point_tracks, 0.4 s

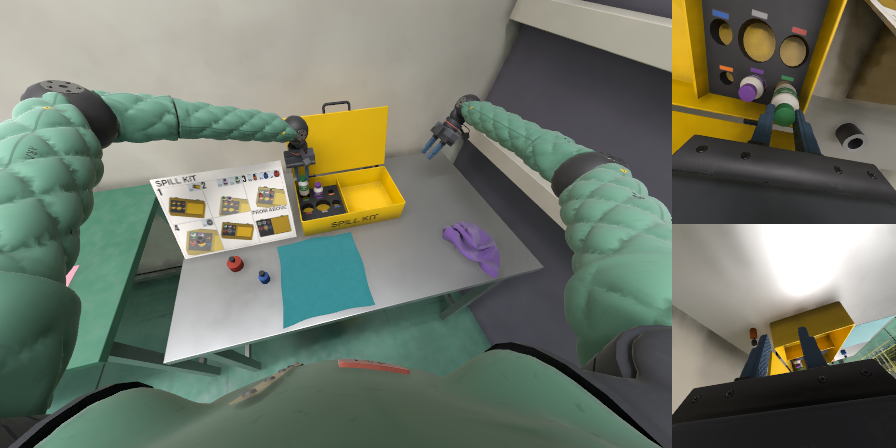R 395 -305 968, -50 67 54, 22 71 -67, 40. L -137 -190 919, 0 61 79, -97 19 -14, 26. Base. Head -5 52. Camera 752, 0 -61 -79
0: (448.1, 127.3, 0.903)
1: (423.1, 149.0, 0.988)
2: (429.9, 155.9, 0.948)
10: (297.8, 151.4, 0.824)
11: (296.1, 177.6, 0.916)
12: (307.3, 175.8, 0.923)
base: (0.000, 0.000, 0.000)
head: (-0.090, 0.905)

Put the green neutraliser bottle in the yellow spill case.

10: (298.4, 156.1, 0.845)
11: (297.4, 181.1, 0.937)
12: (306.9, 179.6, 0.943)
